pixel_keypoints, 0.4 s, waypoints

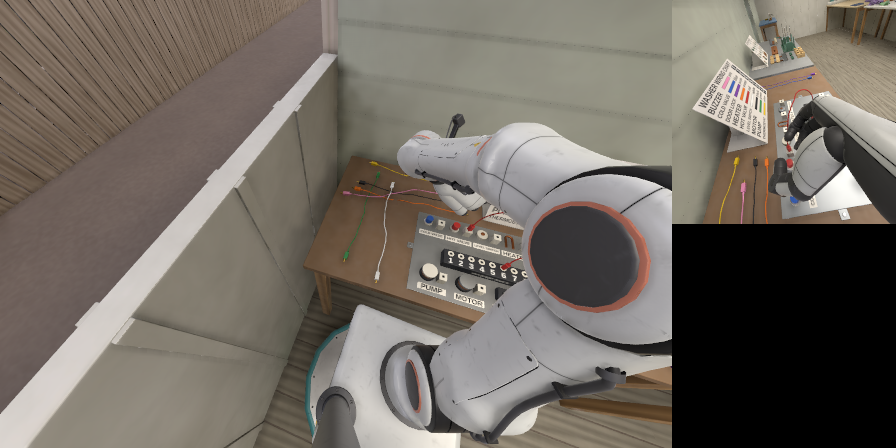R 405 -112 698, 40 -8 92, 75 60 -28, 21, tips 24 36 154, 24 96 156, 9 62 105, -14 57 93, -31 55 85. Base. Head 22 56. Camera 751, 0 -55 -83

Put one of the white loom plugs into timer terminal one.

R594420663585427643594432651t500500500i500500500m500500500r500500500l501500500 B500500500
